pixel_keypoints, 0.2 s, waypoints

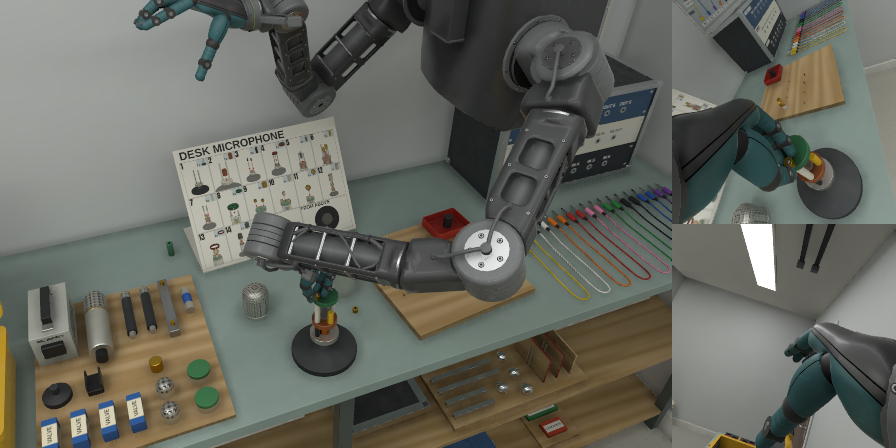R -258 -280 959, -58 80 -12, -57 -51 -64, 96, tips 15 -12 123, 21 106 124, 4 106 125, -13 107 122. L -38 133 1160, -2 79 62, -60 49 -64, 11, tips 14 -32 124, 25 -59 126, 6 -58 126, -10 -43 55. Base. Camera 1009, 2 -78 -62

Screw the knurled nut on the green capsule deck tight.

R384155500t500500500 L479531500482611496478592504t501501500i500495499m500496500r500502509 B500500500
